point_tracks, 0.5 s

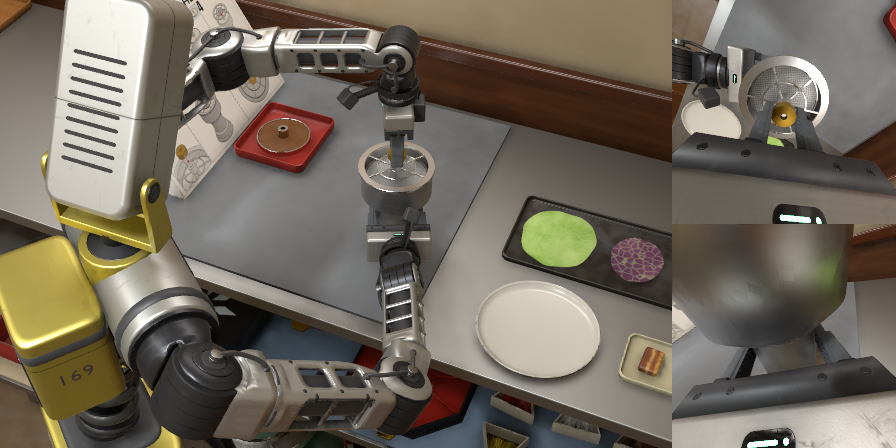R 109 -23 1667, 1 -58 82, 100 -2 -2, 74. L 104 -122 1564, 3 71 71, -1 -71 71, 30. Base. Camera 1250, -3 -71 -71
0: (398.2, 250.0, 1.568)
1: (369.1, 211.1, 1.668)
2: (420.9, 210.0, 1.666)
10: (396.6, 95.3, 1.479)
11: (394.8, 142.3, 1.582)
12: (396.4, 161.4, 1.546)
base: (0.000, 0.000, 0.000)

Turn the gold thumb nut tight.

0: (398.3, 249.9, 1.569)
1: (372.0, 211.0, 1.668)
2: (418.3, 210.0, 1.666)
10: (396.6, 95.3, 1.479)
11: (395.1, 140.3, 1.585)
12: (396.3, 163.4, 1.543)
